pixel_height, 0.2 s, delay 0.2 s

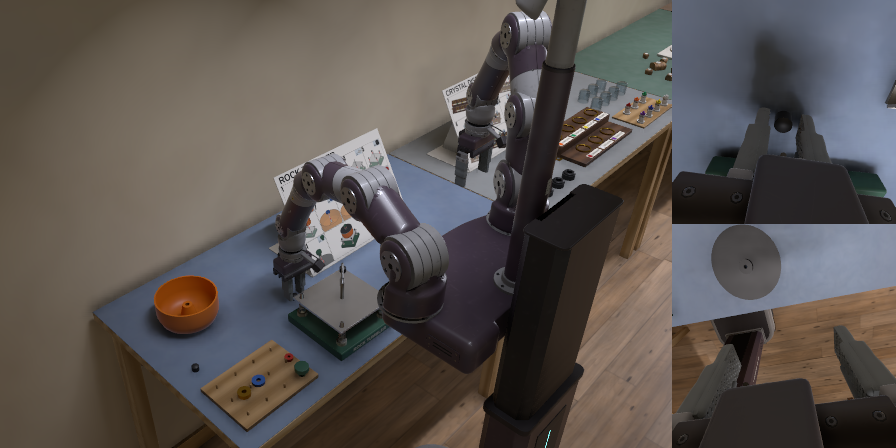R 361 913 1541, 0 100 -1, 70 0 72, 94. L -109 1197 1395, 0 100 -1, 75 0 66, 28. Base. Camera 1219, 0 57 82, 100 0 0

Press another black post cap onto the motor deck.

R471173306 L293293015500500500500 B500500500
